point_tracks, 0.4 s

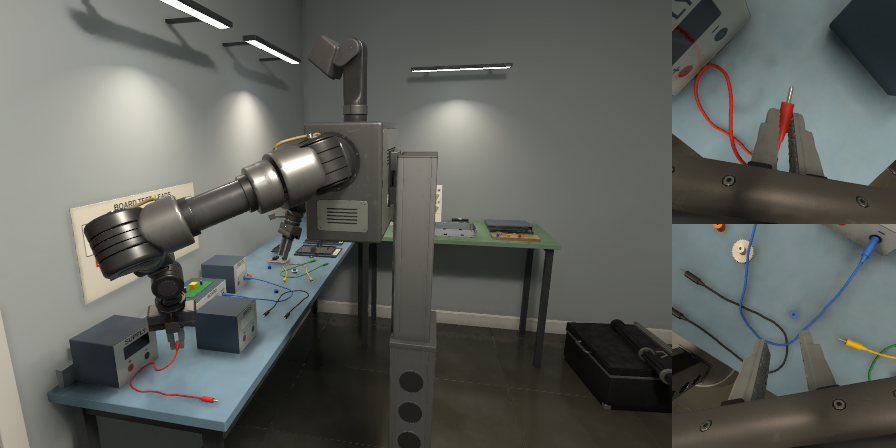R -209 117 1584, -28 96 4, -51 -18 84, 30. L -415 311 1046, -8 87 48, 95 -8 30, 11. Base. Camera 630, -1 -97 -22
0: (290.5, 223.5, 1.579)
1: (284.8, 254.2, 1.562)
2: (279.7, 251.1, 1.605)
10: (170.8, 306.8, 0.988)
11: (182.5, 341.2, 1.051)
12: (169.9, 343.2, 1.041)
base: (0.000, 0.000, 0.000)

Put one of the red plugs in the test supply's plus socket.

0: (290.6, 223.6, 1.579)
1: (284.9, 254.3, 1.562)
2: (279.8, 251.2, 1.605)
10: (168.7, 310.8, 0.979)
11: (169.9, 347.0, 1.034)
12: (162.6, 350.2, 1.018)
